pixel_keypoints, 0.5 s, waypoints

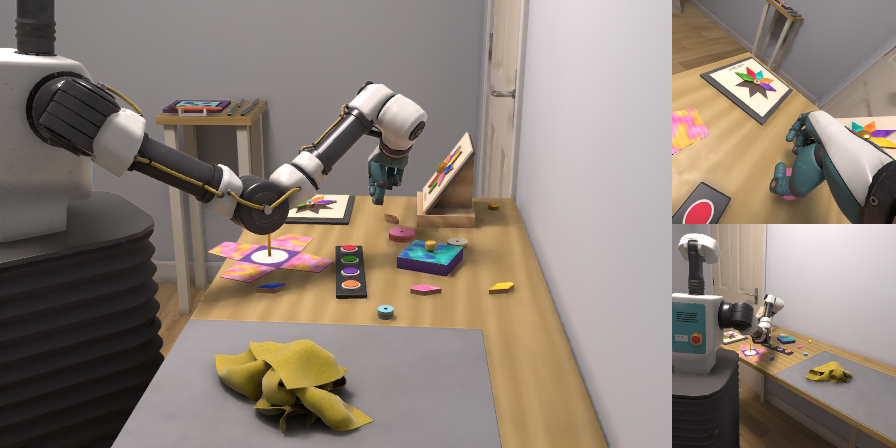R 78 -46 1612, -12 94 32, -7 -33 94, 21, tips 16 22 106, 17 73 108, 6 43 74, -10 40 66, -21 39 59. Base. Camera 568, -1 -94 -33

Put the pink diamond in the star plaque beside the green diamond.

R566418377575518379568505385t501499500i500500500m500500500r500500500l500500500
